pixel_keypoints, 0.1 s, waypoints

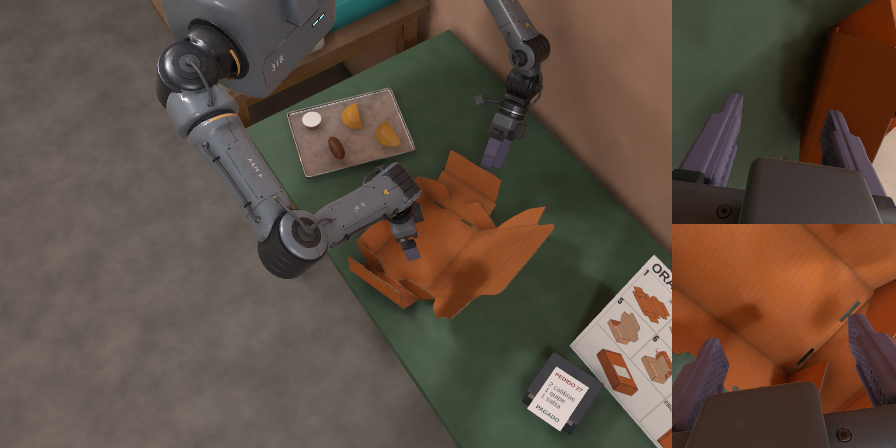R 165 26 1728, 25 43 87, 15 87 -48, 94. L 386 -152 1890, -31 91 29, -51 10 -86, 61. Base. Camera 1618, -7 -53 -85

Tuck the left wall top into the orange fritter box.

R559486496558489498577555495 L672340500647409500658408500 B500500500
